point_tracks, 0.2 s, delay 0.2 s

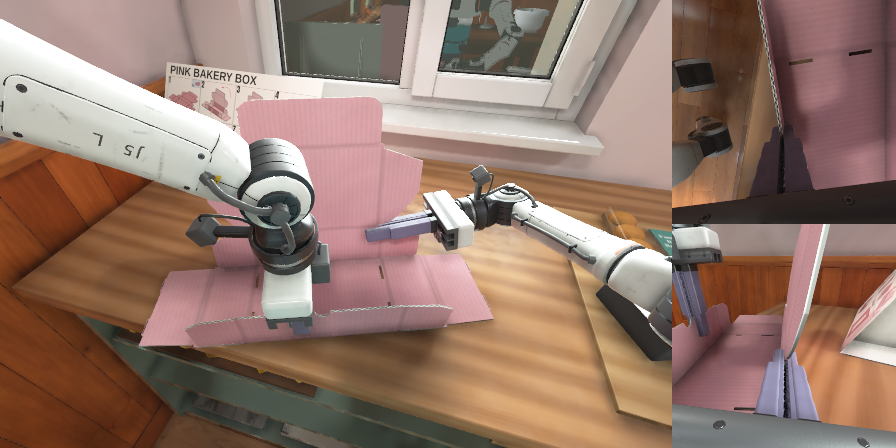R 68 17 576, -98 20 4, -8 -55 83, 3. L -51 146 449, 1 70 72, -8 -71 70, 3. Base. Camera 456, 0 -75 -66
0: (433.7, 219.4, 0.572)
1: (371.8, 235.4, 0.567)
2: (369.7, 228.5, 0.586)
10: (291.2, 275.1, 0.363)
11: (300.3, 314.9, 0.456)
12: (300.3, 329.4, 0.441)
base: (0.000, 0.000, 0.000)

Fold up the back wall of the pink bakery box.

0: (424.7, 220.4, 0.584)
1: (363.9, 235.8, 0.581)
2: (362.2, 229.1, 0.597)
10: (285.3, 270.5, 0.378)
11: (294.4, 310.4, 0.472)
12: (294.4, 322.7, 0.458)
